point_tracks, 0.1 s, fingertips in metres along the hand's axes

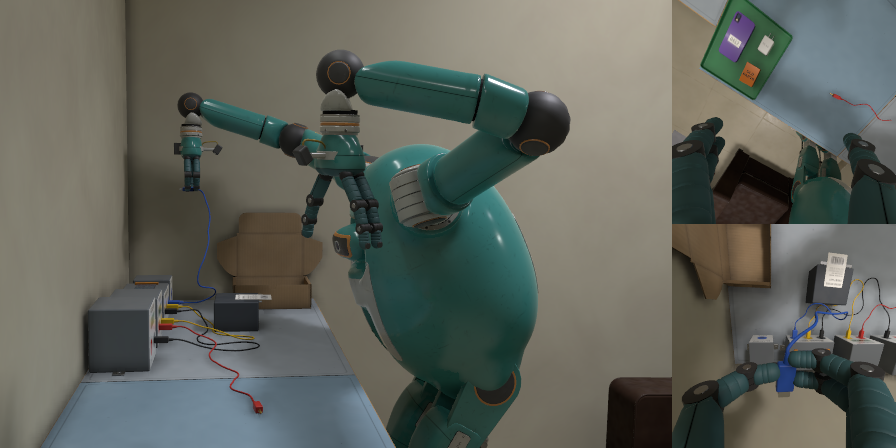R -391 -86 2079, 1 100 -2, 22 -2 -97, 8, tips 0 -12 128, 12 12 129, -12 15 131. L 3 14 1152, -2 99 11, -63 -9 77, 126, tips 0 75 145, 12 -74 147, -12 -74 147. Base. Camera 1224, 1 -99 -10
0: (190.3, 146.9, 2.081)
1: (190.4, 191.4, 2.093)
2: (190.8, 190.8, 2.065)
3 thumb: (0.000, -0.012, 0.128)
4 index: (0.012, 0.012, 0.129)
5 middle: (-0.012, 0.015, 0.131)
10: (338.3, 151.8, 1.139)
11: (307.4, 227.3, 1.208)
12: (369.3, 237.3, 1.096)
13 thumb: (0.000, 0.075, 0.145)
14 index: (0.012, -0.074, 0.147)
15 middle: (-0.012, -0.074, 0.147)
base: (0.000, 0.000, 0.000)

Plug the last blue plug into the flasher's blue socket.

0: (192.6, 163.3, 2.108)
1: (192.6, 207.1, 2.115)
2: (192.9, 206.8, 2.096)
3 thumb: (0.000, 0.008, 0.112)
4 index: (0.012, -0.007, 0.118)
5 middle: (-0.012, -0.007, 0.118)
10: (338.3, 151.7, 1.139)
11: (307.3, 227.3, 1.208)
12: (369.3, 237.2, 1.095)
